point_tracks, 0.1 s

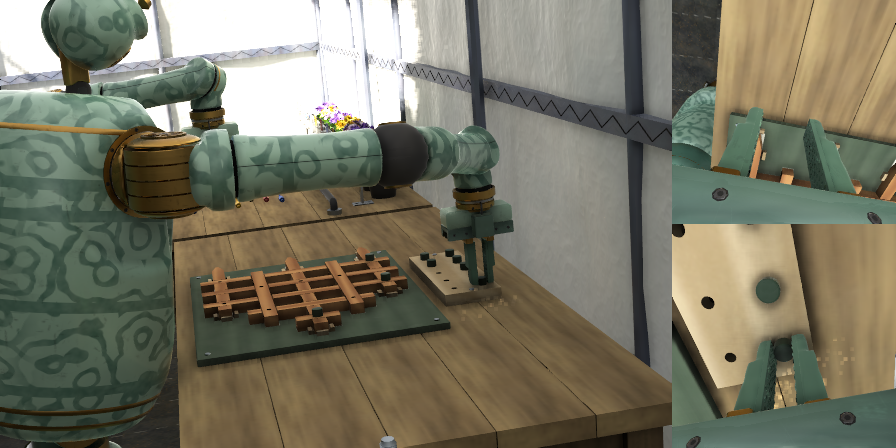R 243 87 1706, 11 97 23, 98 -15 14, 15. L -237 -77 2027, 10 97 23, 98 -13 13, 37. Base. Camera 515, -10 -97 -23
0: (474.2, 205.4, 1.678)
1: (470.0, 276.5, 1.704)
2: (490.3, 273.3, 1.708)
10: (208.0, 124.7, 1.999)
11: (230.0, 182.5, 2.030)
12: (201.5, 186.2, 2.023)
base: (0.000, 0.000, 0.000)

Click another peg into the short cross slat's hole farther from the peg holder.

0: (474.1, 202.9, 1.678)
1: (474.2, 273.4, 1.704)
2: (486.0, 271.5, 1.707)
10: (207.9, 124.6, 1.999)
11: (230.0, 182.5, 2.030)
12: (201.5, 186.1, 2.023)
